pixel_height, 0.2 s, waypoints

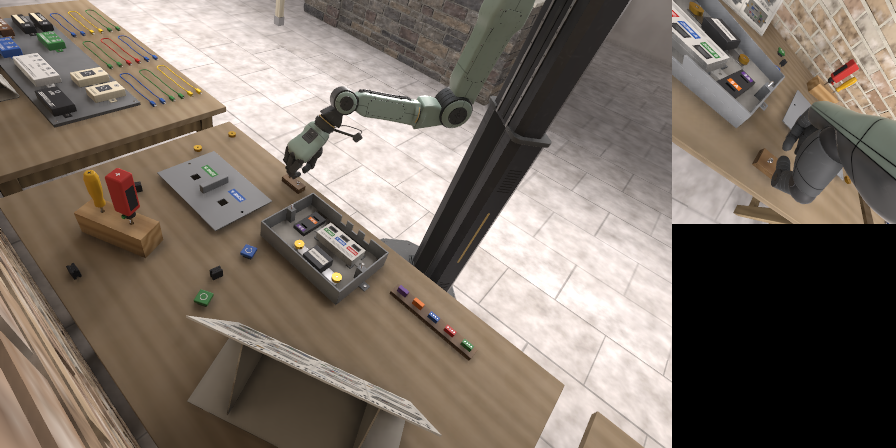R 15 773 959, -13 98 12, -68 0 -73, 3, tips 22 39 127, 24 71 129, 7 52 88, -13 48 78. Base. Camera 835, 12 71 70, 99 -17 0

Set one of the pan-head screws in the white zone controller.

R299173062500500500503t500499501i500503501m500500501r500500501
